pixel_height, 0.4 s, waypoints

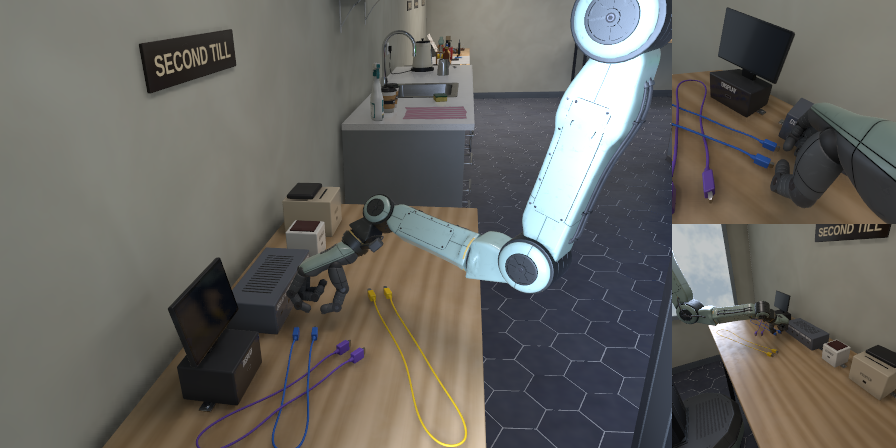R -77 628 1009, -15 94 -30, -99 -13 7, 8, tips 22 37 129, 24 75 131, 8 53 90, -14 48 80. Base. Camera 668, -2 38 92, 100 5 0

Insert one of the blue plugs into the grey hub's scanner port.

R313329017500498500500t499500500i500500500m500500500r500500500
